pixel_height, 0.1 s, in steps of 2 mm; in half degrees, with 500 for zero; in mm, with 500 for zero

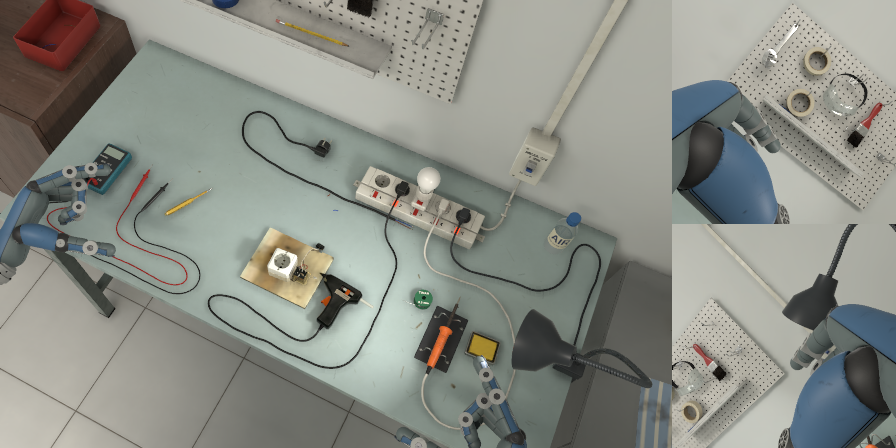R 233 1142 239, -63 5 77, 73 -29 62, 110, tips 26 -18 196, 27 167 197, 11 70 120, -18 64 107. L -439 1158 628, 98 12 16, 11 36 -92, 97, tips 27 12 198, 27 -153 200, 11 -70 120, -19 -64 107. Camera 2181, 3 89 46, 100 -3 0

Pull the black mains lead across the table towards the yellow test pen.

R444401519500500500499t500500500i500500500m500500500r500500501 L128203501506498516486t500488500i500513500m500500500r500500500
